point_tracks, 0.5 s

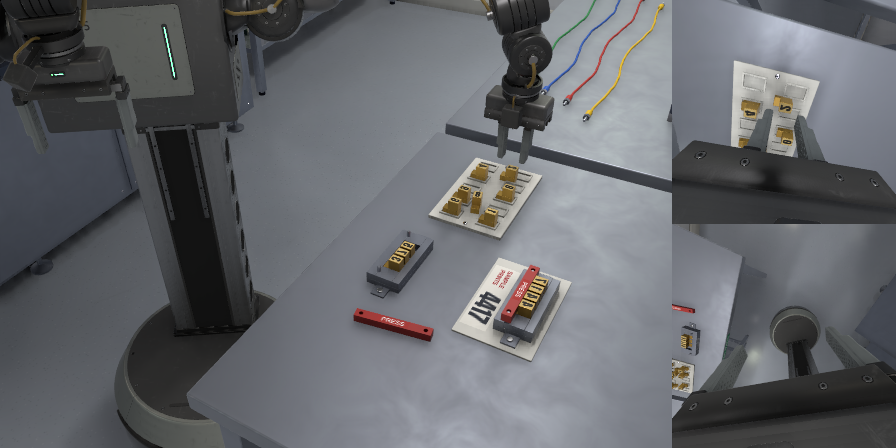R -333 -112 913, 5 79 62, -100 7 -1, 110. L 332 -133 1286, 5 79 62, 85 30 -44, 31. Camera 779, -5 -79 -62
0: (58.7, 54.5, 0.839)
1: (134.1, 135.6, 0.914)
2: (36.5, 142.0, 0.913)
10: (519.4, 94.6, 1.212)
11: (525.1, 155.7, 1.274)
12: (498.8, 148.8, 1.297)

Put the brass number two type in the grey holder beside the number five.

0: (58.8, 54.8, 0.839)
1: (134.2, 135.9, 0.914)
2: (36.6, 142.3, 0.912)
10: (520.4, 99.6, 1.222)
11: (526.2, 159.9, 1.285)
12: (500.1, 153.0, 1.308)
